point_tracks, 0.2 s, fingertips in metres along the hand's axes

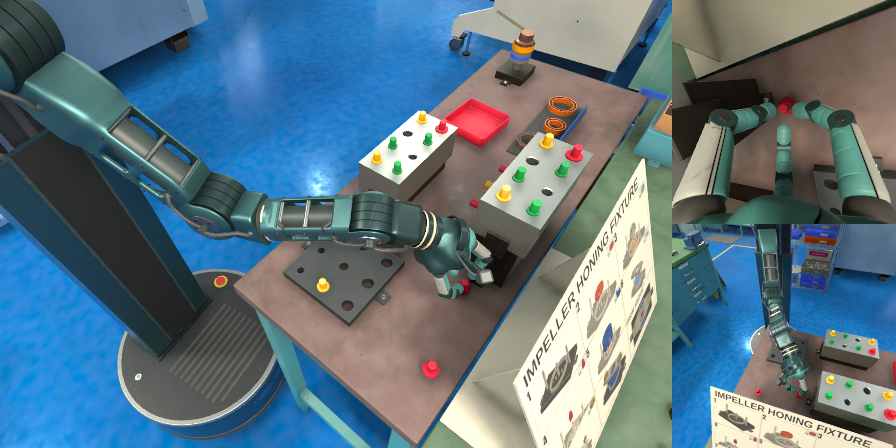R 222 94 728, 46 54 70, -88 32 34, 23, tips 0 -20 152, 17 10 152, -17 10 152. Base. Camera 693, -5 -62 -78
0: (440.7, 241.3, 0.644)
1: (471.8, 272.1, 0.720)
2: (447.8, 279.0, 0.735)
3 thumb: (0.000, -0.020, 0.152)
4 index: (0.017, 0.010, 0.152)
5 middle: (-0.017, 0.010, 0.152)
base: (0.000, 0.000, 0.000)

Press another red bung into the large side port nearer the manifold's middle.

0: (442.1, 245.8, 0.653)
1: (472.8, 275.3, 0.730)
2: (449.0, 282.0, 0.745)
5 middle: (-0.016, 0.009, 0.152)
